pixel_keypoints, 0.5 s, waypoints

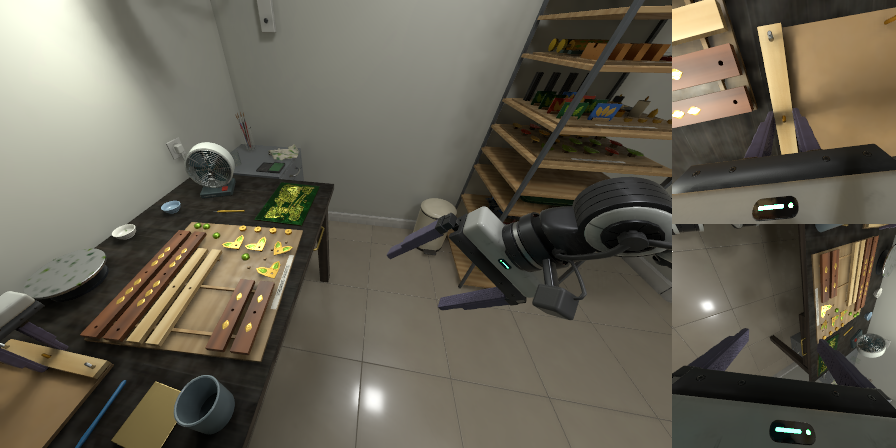R 158 100 420, -46 42 78, -71 -70 -4, 128. L -659 304 513, 0 76 65, -17 64 -75, 32. Base. Camera 597, 0 -76 -65

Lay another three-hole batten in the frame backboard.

R645549499 L165663506198722494231674515 B500500500
